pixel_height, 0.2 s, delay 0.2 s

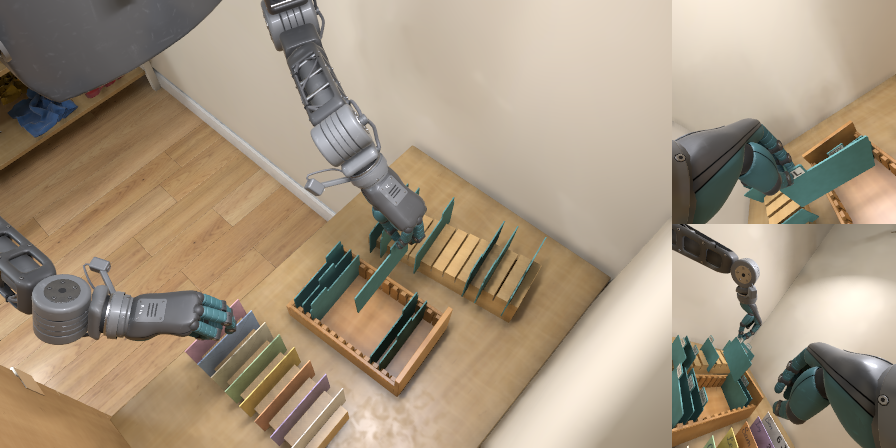R -228 763 284, 50 86 0, 86 -50 1, 10, tips 15 34 124, 24 59 125, 6 59 126, -10 40 66. L 58 803 450, 9 100 1, -78 6 62, 0, tips 15 -40 124, 24 -53 126, 6 -54 125, -11 -43 55. Base. Camera 1063, -6 86 51, 100 7 0

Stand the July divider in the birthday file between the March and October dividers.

R220323300500500500499t500501500i500500500m500500500r500500500 L380254252501501500500t501489496i499506498m500504498r500500500 B500500500
